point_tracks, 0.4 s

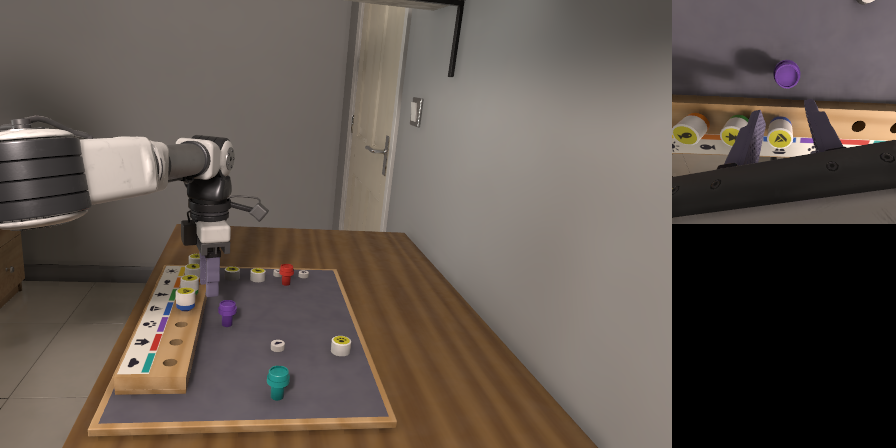R -222 104 890, -8 96 28, 41 29 -87, 45. Base. Camera 459, 9 -96 -28
0: (208.7, 216.5, 0.856)
1: (204.7, 275.2, 0.918)
2: (211.9, 289.7, 0.862)
base: (0.000, 0.000, 0.000)

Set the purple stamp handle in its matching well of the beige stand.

0: (227.6, 223.6, 0.862)
1: (222.5, 281.5, 0.924)
2: (230.7, 296.2, 0.868)
